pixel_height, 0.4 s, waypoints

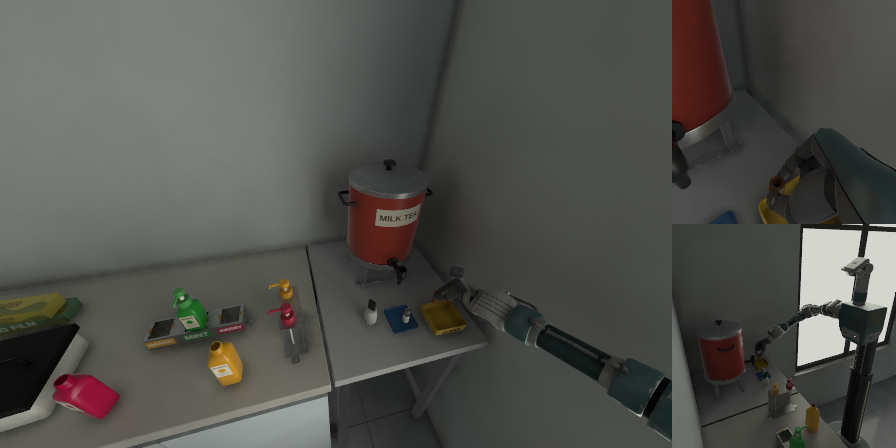R 326 603 459, -43 83 35, 64 0 77, 6, tips 18 31 124, 15 60 125, 7 45 63, -10 43 56, -22 42 51. Base. Camera 723, 0 58 81, 100 0 0

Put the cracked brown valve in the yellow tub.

R447304082500500500494t501517494i503483493m500501500r499500499l500500500 B500500500
